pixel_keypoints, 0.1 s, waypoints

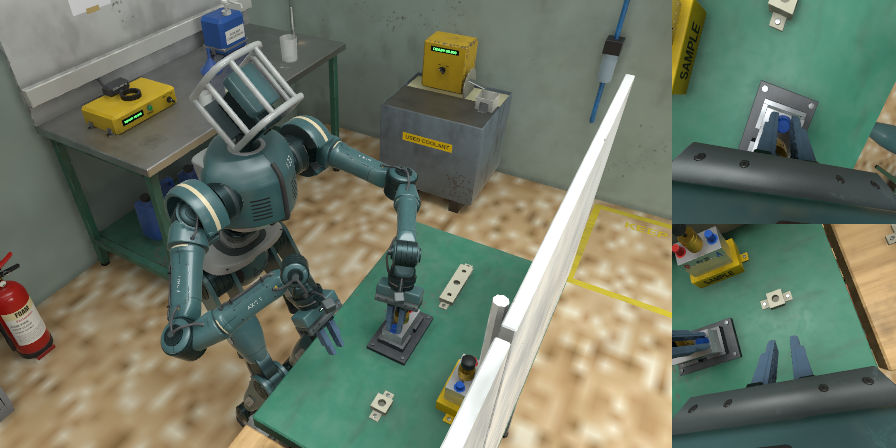R -3 280 1264, 42 86 30, -61 51 -60, 18. L 148 261 1396, -9 91 40, -91 -24 33, 16. Base. Camera 2007, -3 -78 -63

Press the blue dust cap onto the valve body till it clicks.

R476616500 L563589499553649497561652501 B500500500
